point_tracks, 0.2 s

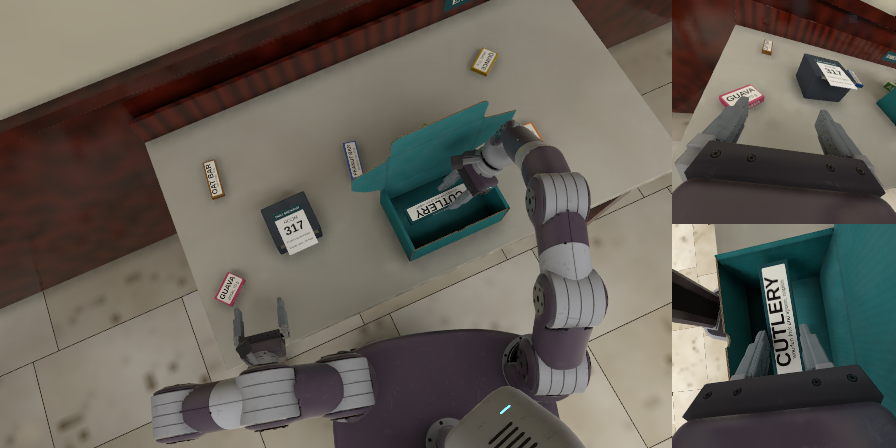R 275 -69 1313, -44 49 75, -42 -85 31, 44. L -181 202 1286, -16 -79 60, 96 -25 -8, 94. Base. Camera 2119, -6 -31 -95
0: (481.2, 165.9, 1.223)
1: (455.6, 205.4, 1.303)
2: (442.8, 183.3, 1.323)
10: (262.6, 356.0, 1.215)
11: (281.6, 302.8, 1.282)
12: (235.6, 314.4, 1.291)
base: (0.000, 0.000, 0.000)

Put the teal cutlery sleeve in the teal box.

0: (477.2, 174.2, 1.269)
1: (452.1, 211.0, 1.350)
2: (440.5, 190.2, 1.369)
10: (262.5, 356.1, 1.215)
11: (281.6, 302.9, 1.282)
12: (235.5, 314.5, 1.291)
